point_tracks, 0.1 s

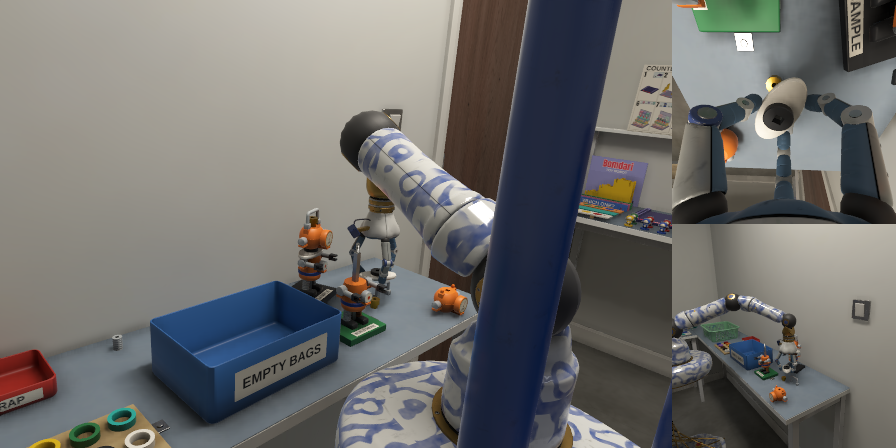R 95 113 1152, -5 97 25, -26 -26 93, 53, tips 0 -36 147, 30 17 146, -29 17 147. Base. Camera 1305, 6 -96 -28
0: (379.3, 221.7, 1.122)
1: (381.1, 276.8, 1.118)
2: (370.6, 266.0, 1.186)
3: (0.000, -0.036, 0.147)
4: (0.030, 0.017, 0.146)
5: (-0.029, 0.017, 0.147)
base: (0.000, 0.000, 0.000)

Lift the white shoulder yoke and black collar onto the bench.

0: (379.6, 222.8, 1.123)
1: (380.1, 276.5, 1.128)
2: (371.9, 267.6, 1.182)
3: (0.000, -0.031, 0.146)
4: (0.026, 0.013, 0.145)
5: (-0.026, 0.013, 0.146)
